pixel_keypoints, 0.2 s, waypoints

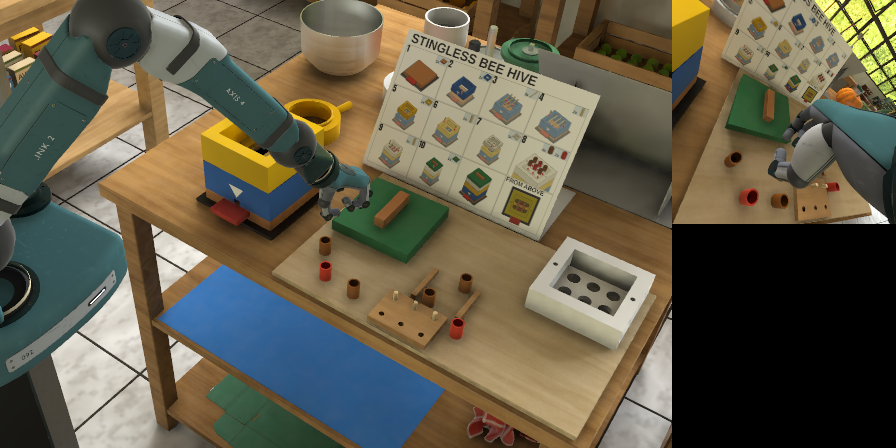R 16 -15 1434, -3 75 66, 87 -31 39, 8, tips 18 31 106, 18 63 108, 6 43 74. Base. Camera 1053, 4 -75 -66

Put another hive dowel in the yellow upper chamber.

R546474485533555485550548485t500499501i500500500m500500500 B500500500
